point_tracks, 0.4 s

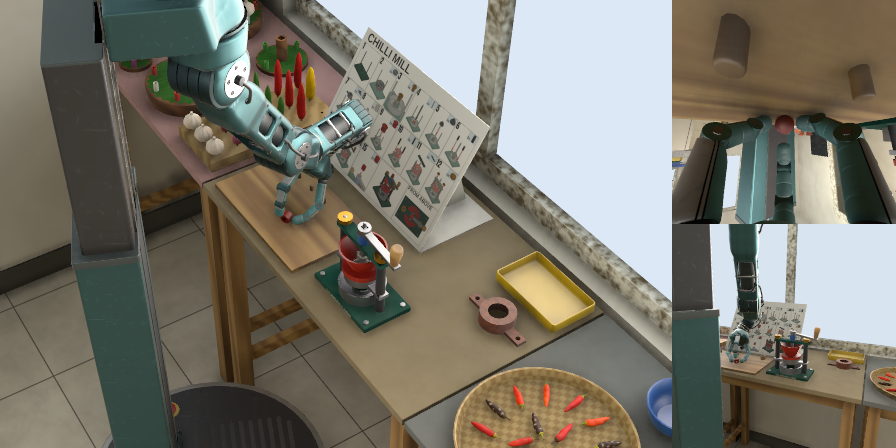R -104 -24 2313, -44 90 -2, 53 24 -82, 34, tips 0 -25 152, 22 13 152, -22 13 152. Base. Camera 1590, 0 -73 -68
0: (310.6, 159.9, 2.315)
1: (278.9, 208.4, 2.335)
2: (291.6, 214.4, 2.291)
3: (0.000, -0.025, 0.152)
4: (0.022, 0.013, 0.152)
5: (-0.022, 0.013, 0.152)
base: (0.000, 0.000, 0.000)

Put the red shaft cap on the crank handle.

0: (310.2, 160.4, 2.316)
1: (279.6, 209.4, 2.332)
2: (290.9, 214.6, 2.293)
3: (0.000, -0.021, 0.152)
4: (0.018, 0.011, 0.152)
5: (-0.018, 0.011, 0.152)
